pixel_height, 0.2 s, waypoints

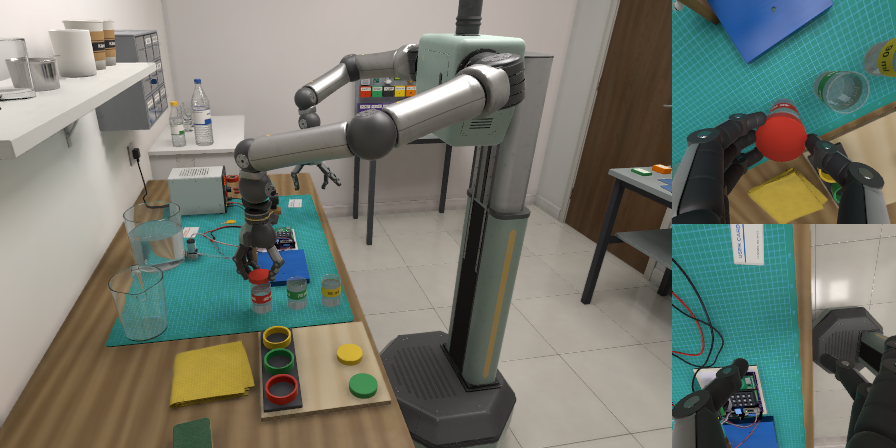R -88 573 1552, 0 100 0, 99 0 15, 80, tips 0 -50 145, 23 102 129, 0 48 146, -23 102 130. L -186 598 980, -1 100 1, 91 1 -42, 51, tips 0 31 144, 23 -28 146, 0 -37 147, -23 -30 146. Base. Camera 710, 0 42 91, 100 -1 0

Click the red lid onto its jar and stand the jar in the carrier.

R310185137500500500501t500500500m500500500r500500500 L260273108501500500485t500457479i500521494m500536490r500526492 B500500500
